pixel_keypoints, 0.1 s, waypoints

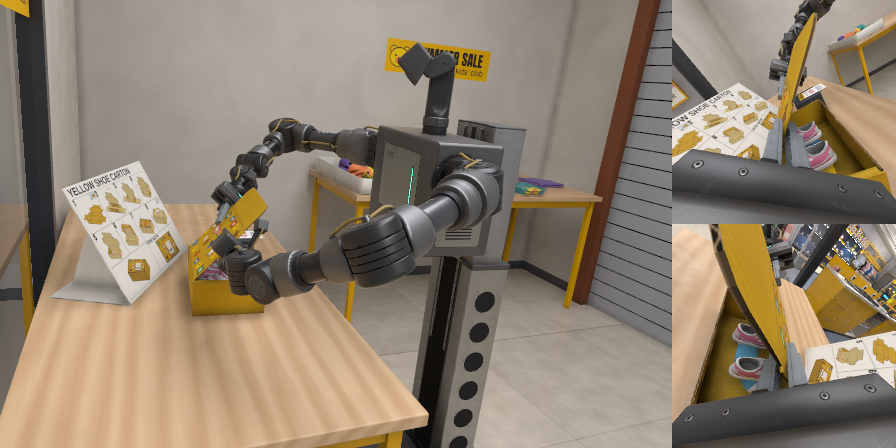R -299 -3 1353, -13 61 -78, -63 -66 -41, 10. L -243 43 1192, -33 -24 91, 63 66 40, 7. Base. Camera 550, 9 -96 -27

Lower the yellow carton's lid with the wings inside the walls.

R399458508395510514377484503 L403550502398531500392523502 B500500500
